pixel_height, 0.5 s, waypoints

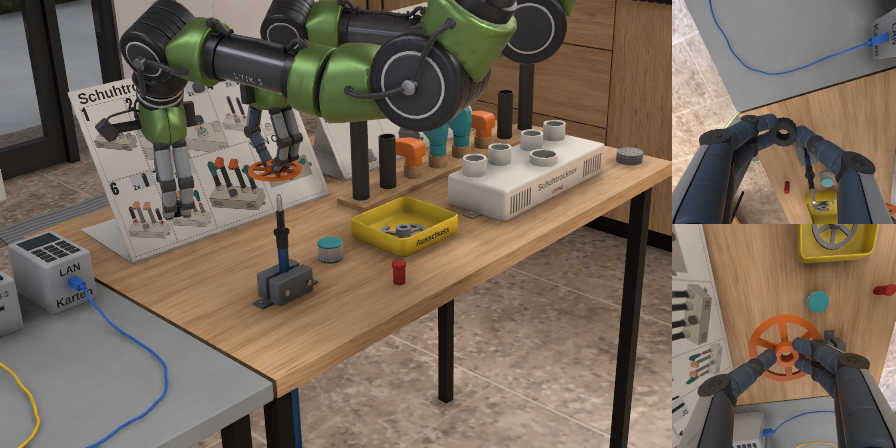R -124 520 1437, 3 100 -3, 69 -4 -72, 16, tips 0 -16 145, 12 17 146, -12 18 146. L -237 478 1165, 3 100 -8, -36 9 93, 18, tips 0 19 144, 12 -16 146, -12 -16 146. Base. Camera 685, -2 41 91, 100 5 0

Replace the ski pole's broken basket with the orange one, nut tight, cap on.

R273141229500500499485t500514495i500488496m500488496 L173203207500499499485t500478491i500518492m500523490 B500500500
